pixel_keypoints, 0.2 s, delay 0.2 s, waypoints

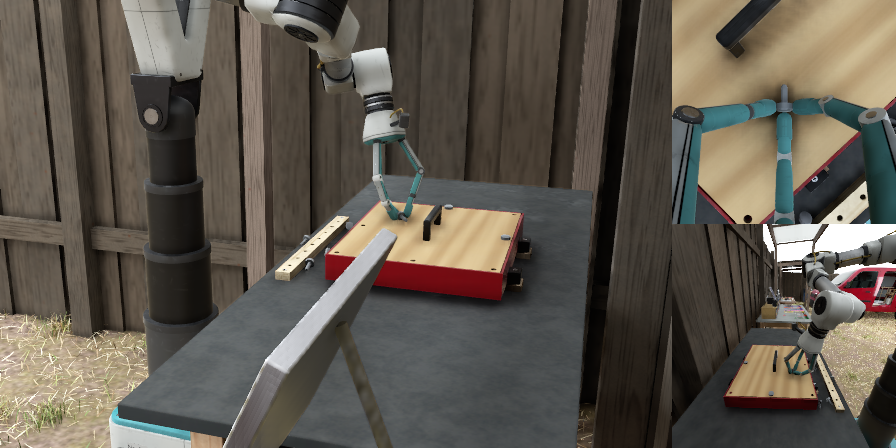R 123 -21 1590, 17 98 -3, -98 17 5, 10, tips 0 -15 200, 13 8 200, -3 2 198. Base. Camera 521, 0 -96 -30

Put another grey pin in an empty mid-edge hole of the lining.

R550394499566481500555484500t500501498i496494498m500500500 B500499500
